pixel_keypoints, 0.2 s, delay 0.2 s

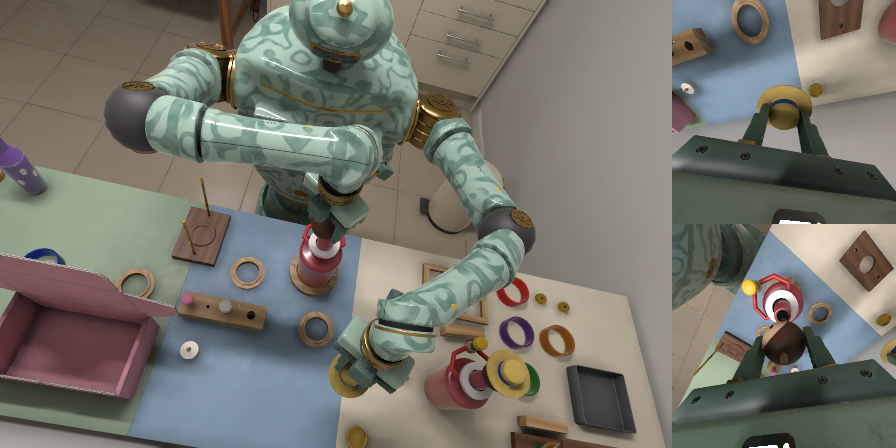R -19 2 701, -18 47 86, 65 72 -25, 52. L 28 253 641, -29 59 75, 79 59 -16, 39. Base. Camera 1678, 18 -48 -86

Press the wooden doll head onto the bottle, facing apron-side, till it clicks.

R507448529484483523504517527 L542683500527734501504706499
